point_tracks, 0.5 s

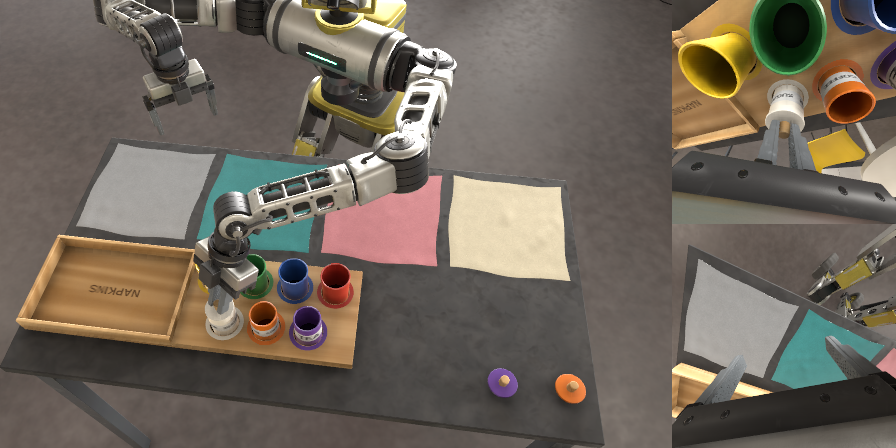R -319 -226 1163, 0 57 82, 87 -40 28, 110. L -214 144 993, -25 75 61, 74 56 -38, 15. Base. Camera 1003, 0 -57 -82
0: (172.1, 72.6, 1.064)
1: (156.6, 128.0, 1.145)
2: (214.2, 106.9, 1.181)
10: (226.3, 254.7, 0.919)
11: (224.0, 307.5, 0.986)
12: (211.6, 296.0, 0.999)
base: (0.000, 0.000, 0.000)

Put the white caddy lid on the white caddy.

0: (172.1, 72.5, 1.064)
1: (156.6, 128.0, 1.145)
2: (214.3, 106.8, 1.181)
10: (226.0, 254.4, 0.919)
11: (222.5, 305.9, 0.987)
12: (212.7, 296.8, 0.998)
